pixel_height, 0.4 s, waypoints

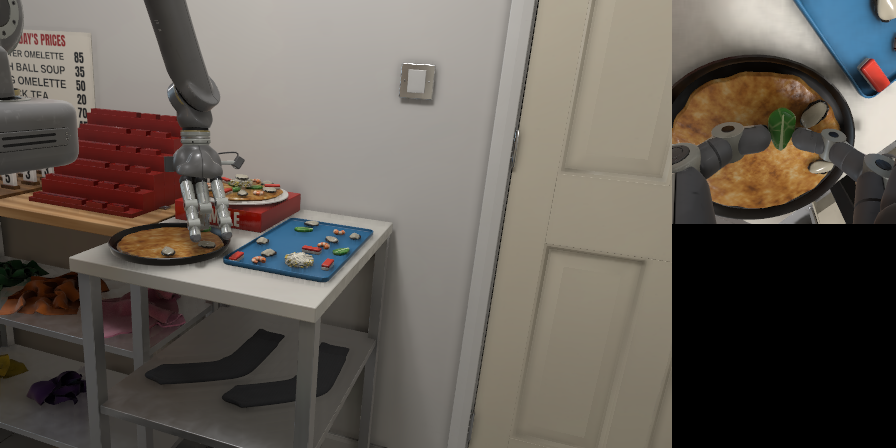R -270 334 1073, 6 99 -12, 43 -14 -89, 19, tips 0 -24 158, 30 113 166, 0 18 161, -30 113 166. Base. Camera 379, 2 27 96, 100 -6 0

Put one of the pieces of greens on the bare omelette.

R187235027500527500485t500502500i500500499m500497499r500500499 B500500500
